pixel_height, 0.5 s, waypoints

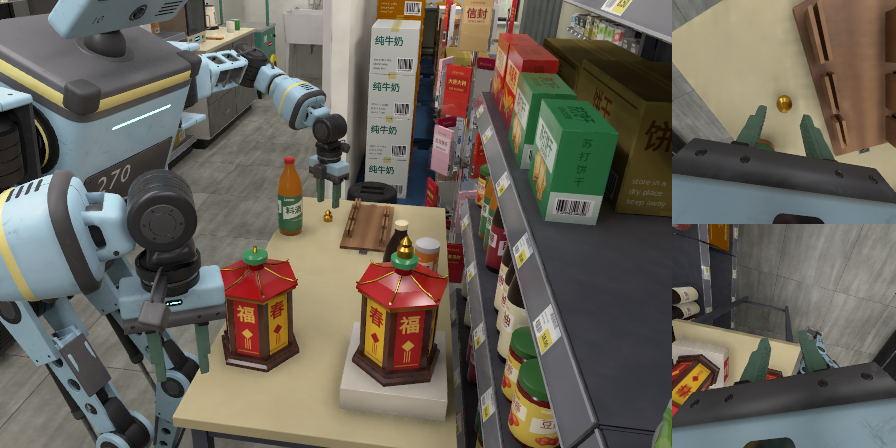R -178 460 534, 0 100 0, -95 0 -31, 39. L -9 639 1436, -1 100 0, 71 0 -70, 48. Base. Camera 701, 1 44 90, 100 -2 0

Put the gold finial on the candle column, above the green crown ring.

R181364241 L327214017500500500500 B500500500
